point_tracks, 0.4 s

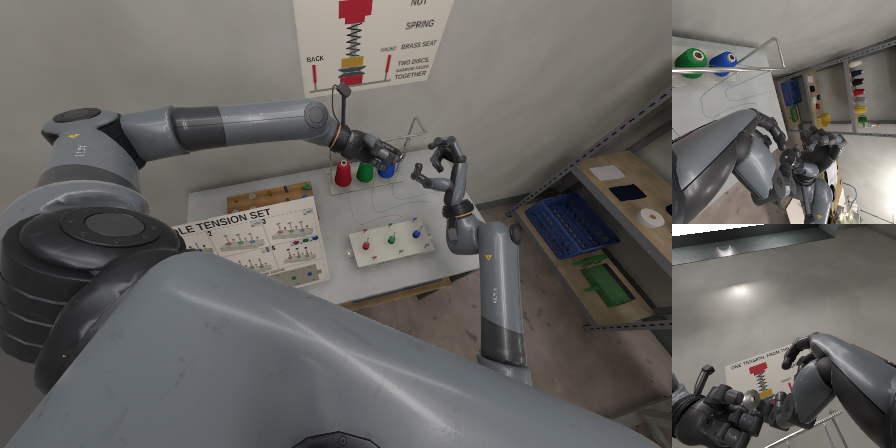R 197 -159 519, -76 -59 26, 47 -78 -40, 20, tips 17 21 107, 26 71 109, 6 44 75, -13 40 67. L 149 -144 522, 78 55 -29, -45 18 -88, 9, tips 17 -28 108, 25 -62 109, 6 -44 66, -13 -41 59. Base. Head 22 62. Camera 741, 0 -47 -88
0: (469.4, 182.1, 0.487)
1: (415.9, 161.3, 0.527)
2: (426.8, 145.4, 0.511)
3: (0.017, 0.021, 0.107)
4: (0.026, 0.071, 0.109)
5: (0.006, 0.044, 0.075)
6: (-0.013, 0.040, 0.067)
10: (357.4, 137.6, 0.557)
11: (398.6, 160.2, 0.509)
12: (401.0, 161.0, 0.535)
13: (0.017, -0.028, 0.108)
14: (0.025, -0.062, 0.109)
15: (0.006, -0.044, 0.066)
16: (-0.013, -0.041, 0.059)
base: (0.000, 0.000, 0.000)
head: (0.380, 1.083)

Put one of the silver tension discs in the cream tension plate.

0: (460.2, 192.9, 0.480)
1: (406.7, 170.9, 0.520)
2: (417.4, 155.3, 0.504)
10: (357.3, 137.6, 0.556)
11: (398.9, 160.4, 0.513)
12: (400.6, 160.9, 0.530)
13: (0.018, -0.032, 0.106)
14: (0.025, -0.057, 0.107)
